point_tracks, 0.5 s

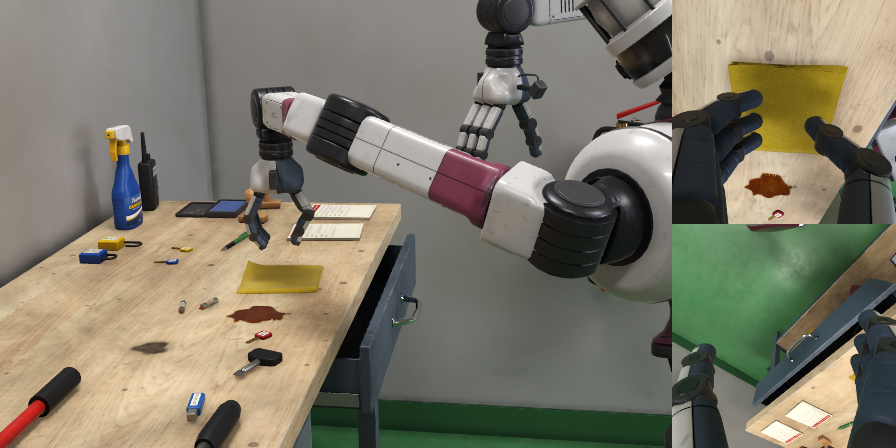R 278 -116 1576, 4 96 27, -83 18 -53, 126, tips 0 -75 145, 23 74 147, 0 74 147, -23 74 147. L -101 22 1701, 2 96 28, 100 0 -7, 39, tips 0 29 145, 23 -28 147, 0 -28 147, -23 -28 147. Camera 1451, -4 -96 -27
0: (502.8, 80.9, 1.544)
1: (533.5, 147.2, 1.615)
2: (468.8, 159.5, 1.537)
3: (0.000, -0.075, 0.145)
4: (0.023, 0.074, 0.147)
5: (0.000, 0.074, 0.147)
6: (-0.023, 0.074, 0.147)
10: (275.9, 170.4, 1.667)
11: (295.0, 235.5, 1.699)
12: (262.3, 235.5, 1.703)
13: (0.000, 0.029, 0.145)
14: (0.023, -0.028, 0.147)
15: (0.000, -0.028, 0.147)
16: (-0.023, -0.028, 0.147)

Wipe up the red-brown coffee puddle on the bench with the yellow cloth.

0: (502.8, 81.0, 1.544)
1: (533.4, 147.3, 1.615)
2: (468.8, 159.6, 1.538)
10: (273.7, 201.6, 1.659)
11: (294.0, 266.3, 1.689)
12: (261.0, 266.9, 1.694)
